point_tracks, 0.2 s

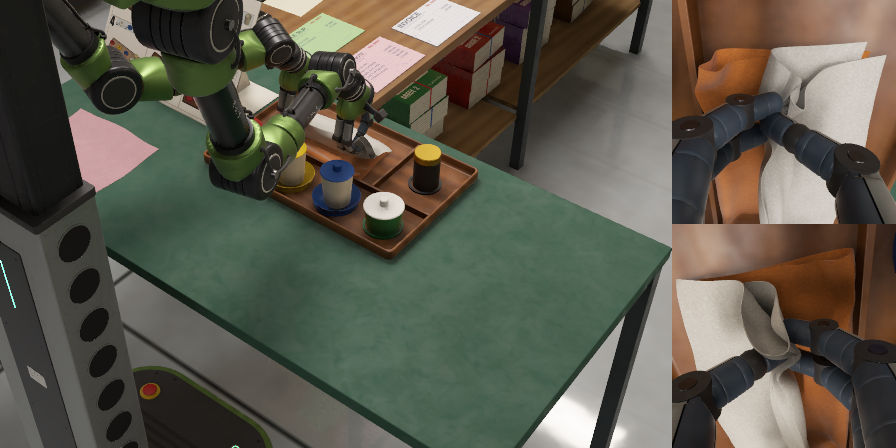R 39 -167 2169, 0 74 67, -64 52 -57, 0, tips 0 -4 140, 12 5 143, -12 7 144. L -82 -236 2246, 1 74 67, 63 -53 57, 0, tips 0 -7 141, 12 -9 146, -12 -17 144. Base. Camera 2168, -1 -74 -67
0: (353.8, 97.4, 2.089)
1: (356.3, 141.8, 2.175)
2: (350.3, 146.3, 2.164)
3: (0.000, -0.004, 0.140)
4: (0.012, 0.005, 0.143)
5: (-0.012, 0.007, 0.144)
10: (296.0, 69.1, 2.166)
11: (300.6, 113.1, 2.252)
12: (294.7, 117.3, 2.241)
13: (0.000, -0.007, 0.141)
14: (0.012, -0.009, 0.146)
15: (-0.012, -0.017, 0.144)
base: (0.000, 0.000, 0.000)

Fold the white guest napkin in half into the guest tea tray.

0: (351.7, 101.7, 2.090)
1: (354.2, 145.9, 2.176)
2: (348.3, 150.5, 2.164)
3: (0.000, 0.015, 0.129)
4: (0.012, -0.011, 0.135)
5: (-0.012, -0.011, 0.134)
10: (294.0, 73.3, 2.166)
11: (298.7, 117.1, 2.253)
12: (292.8, 121.3, 2.241)
13: (0.000, -0.028, 0.125)
14: (0.012, 0.017, 0.132)
15: (-0.012, -0.002, 0.138)
